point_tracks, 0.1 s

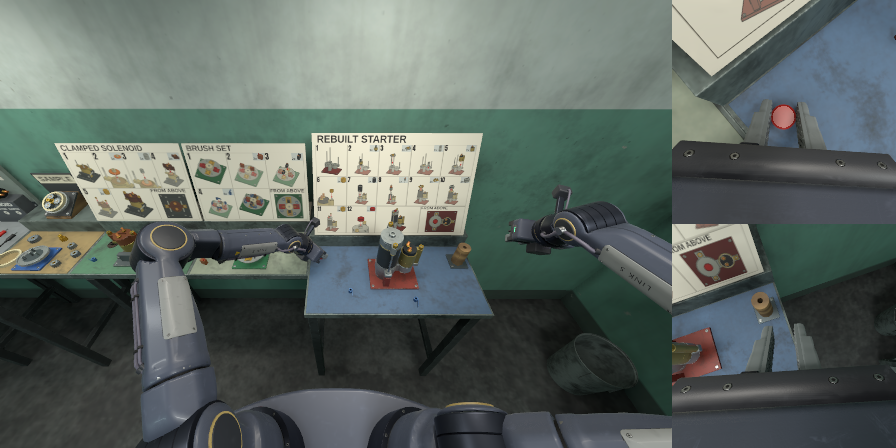R 476 40 648, 15 18 97, 97 18 -19, 21. L -54 110 919, 40 30 87, 71 50 -50, 26. Base. Head 0 45. Camera 749, 0 -71 -71
0: (546.1, 231.5, 0.532)
1: (506.5, 236.7, 0.652)
2: (523.9, 239.7, 0.644)
10: (304.2, 245.4, 0.815)
11: (324.8, 255.8, 0.908)
12: (316.5, 249.0, 0.931)
base: (0.000, 0.000, 0.000)
head: (0.002, 0.786)

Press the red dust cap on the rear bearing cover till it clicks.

0: (546.2, 231.6, 0.532)
1: (506.6, 236.7, 0.652)
2: (523.9, 239.7, 0.644)
10: (303.7, 240.6, 0.798)
11: (322.4, 249.9, 0.897)
12: (318.6, 246.7, 0.907)
